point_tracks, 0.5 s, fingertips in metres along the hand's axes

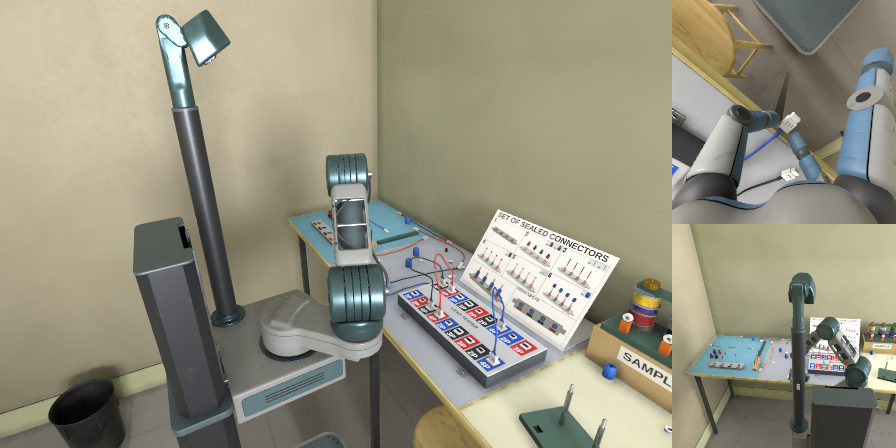R 73 256 1196, 14 89 43, -40 -35 85, 23, tips 0 -21 158, 119 0 142, 0 21 157, -122 0 140. Base. Camera 731, -5 -91 -40
0: (353.0, 270.5, 1.145)
1: (360.4, 304.6, 1.178)
2: (354.4, 297.7, 1.215)
3 thumb: (0.000, -0.021, 0.158)
4 index: (0.119, 0.000, 0.142)
5 middle: (0.000, 0.021, 0.157)
6 ring: (-0.122, 0.000, 0.140)
base: (0.000, 0.000, 0.000)

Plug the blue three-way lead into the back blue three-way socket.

0: (354.5, 272.1, 1.143)
1: (360.6, 306.2, 1.178)
2: (354.3, 298.5, 1.216)
3 thumb: (0.000, -0.022, 0.158)
4 index: (0.123, 0.000, 0.139)
5 middle: (0.000, 0.022, 0.157)
6 ring: (-0.124, 0.000, 0.138)
